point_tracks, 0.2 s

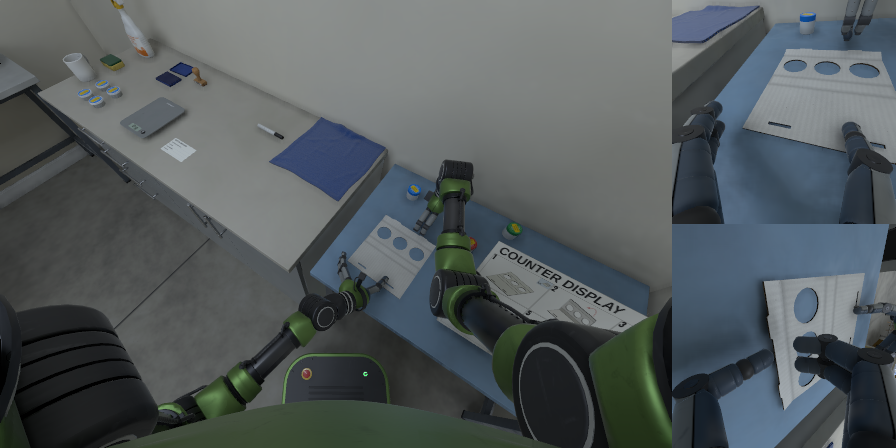R 283 24 914, -37 80 47, -52 25 -82, 19, tips 0 -19 129, 12 17 130, -12 17 130. L 85 140 851, 30 -48 82, 89 45 -7, 126, tips 0 75 145, 12 -74 147, -12 -74 147. Base. Camera 830, 0 -51 -86
0: (439.0, 200.1, 0.857)
1: (421.0, 228.7, 0.930)
2: (417.8, 231.8, 0.898)
3: (0.000, -0.019, 0.129)
4: (0.012, 0.017, 0.130)
5: (-0.012, 0.017, 0.130)
10: (352.8, 294.6, 0.752)
11: (383.5, 278.6, 0.846)
12: (341.4, 257.1, 0.855)
13: (0.000, 0.075, 0.145)
14: (0.012, -0.074, 0.147)
15: (-0.012, -0.074, 0.147)
base: (0.000, 0.000, 0.000)

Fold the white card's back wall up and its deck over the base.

0: (439.1, 200.2, 0.856)
1: (421.1, 228.7, 0.930)
2: (417.9, 231.9, 0.898)
10: (352.3, 295.5, 0.759)
11: (382.8, 279.7, 0.853)
12: (341.1, 258.3, 0.862)
